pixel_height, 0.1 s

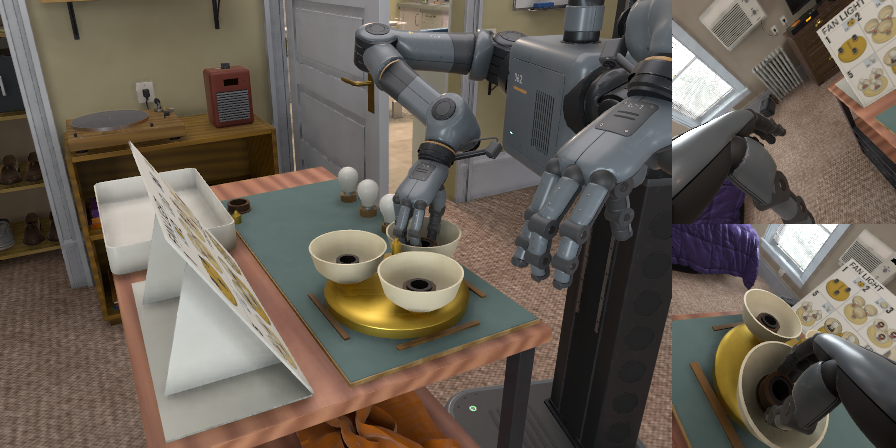R 134 438 887, -2 100 -5, -65 -5 -76, 44, tips 17 16 124, 26 77 125, 6 76 125, -14 43 57. L 217 241 474, 0 100 0, 88 -1 47, 96, tips 17 13 122, 29 -106 123, 6 -107 125, -18 -107 121. Camera 518, -1 41 91, 100 3 0

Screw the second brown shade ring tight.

R421239083500551501485t501519496i499488498m500490497r500499500 L579242277
